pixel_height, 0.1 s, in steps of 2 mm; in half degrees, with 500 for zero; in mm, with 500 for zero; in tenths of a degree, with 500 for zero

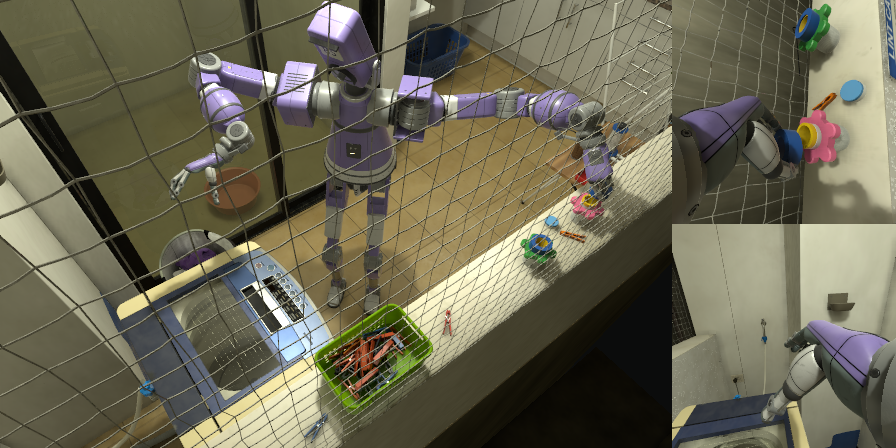R -422 1011 889, -17 68 -72, -91 -39 -15, 96, tips 15 -12 123, 21 106 124, 4 106 125, -13 107 122. L 743 1045 929, 53 85 -9, 19 -1 98, 33, tips 14 -14 124, 15 -78 125, 6 -45 63, -10 -43 56. Base. Camera 2300, -2 79 62, 100 2 0

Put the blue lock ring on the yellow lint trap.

R195197645 L593193625500501501485t501482497i502518497r500501501 B500500500
